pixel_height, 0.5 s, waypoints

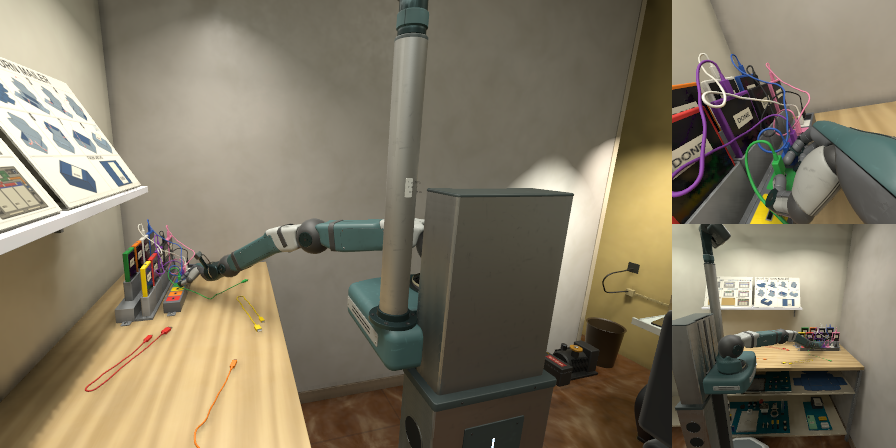R -549 458 1105, -83 52 -19, -25 -3 97, 9, tips 18 30 106, 18 64 107, 6 44 71. Base. Camera 501, 1 20 98, 100 -3 0

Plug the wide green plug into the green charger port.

R177279055500500500502t500499500i499501500m500499503 B500500500
